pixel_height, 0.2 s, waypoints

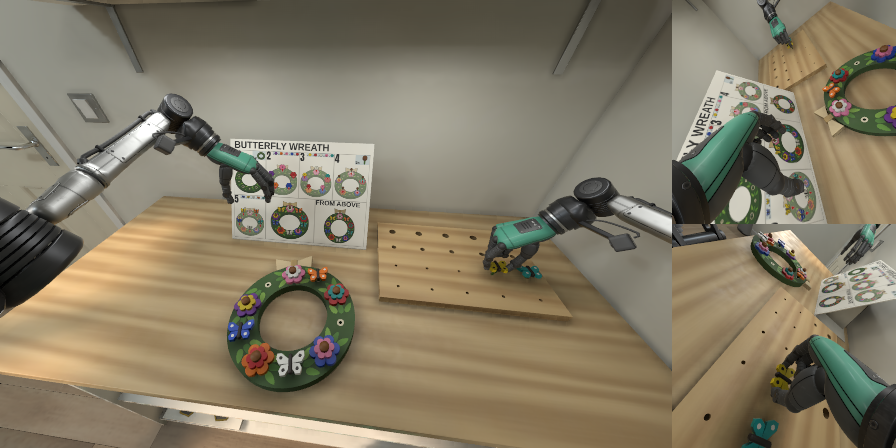R 395 428 360, 0 100 -1, -99 0 12, 18, tips 15 24 124, 15 70 125, 7 44 66, -9 40 59, -21 39 53. L -223 305 485, 0 100 0, -100 0 -9, 78, tips 15 0 124, 21 -93 125, 4 -93 125, -12 -93 122, -27 -91 108. Base. Head 3 32. Camera 483, 0 63 78, 100 1 0

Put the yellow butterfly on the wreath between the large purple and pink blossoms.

R500260075500500500485t501515496i502485497m500500499r500501499l500501499 L248197178500500500501t500500500i500500500m500500500r500500500l499497498 B500500500
